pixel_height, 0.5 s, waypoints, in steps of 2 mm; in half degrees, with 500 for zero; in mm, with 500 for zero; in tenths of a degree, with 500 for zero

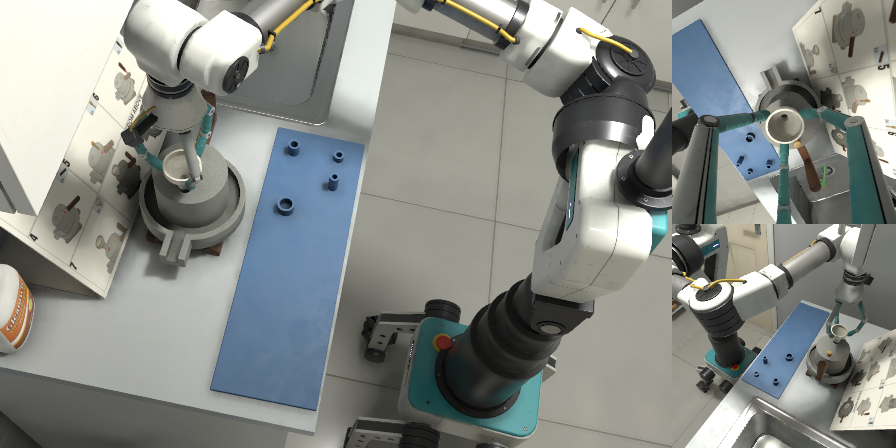R -128 938 604, -1 100 1, -44 -2 90, 52, tips 0 -30 199, 28 17 199, -29 17 199. Base. Camera 1932, 10 87 48, 99 -11 0

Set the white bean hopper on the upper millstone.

R182169493501500500486t500514497i482489494m519489495 B500500500
